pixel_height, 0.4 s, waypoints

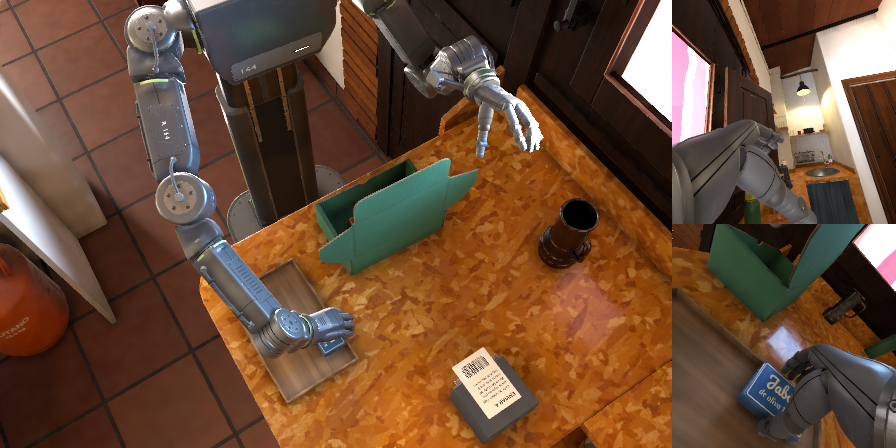R -80 1282 422, 0 100 0, 85 0 52, 60, tips 13 3 105, 17 75 105, 4 76 105, -11 76 102, -23 77 91. L 234 911 612, 0 44 -90, -57 73 36, 81, tips 13 10 103, 18 -89 104, 3 -90 105, -11 -90 102, -24 -88 86. Base. Camera 1307, -4 89 46, 100 5 0

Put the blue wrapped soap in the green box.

R330329020500500500499t500500500i500499500m500500500r500500500l500500500 L501148396
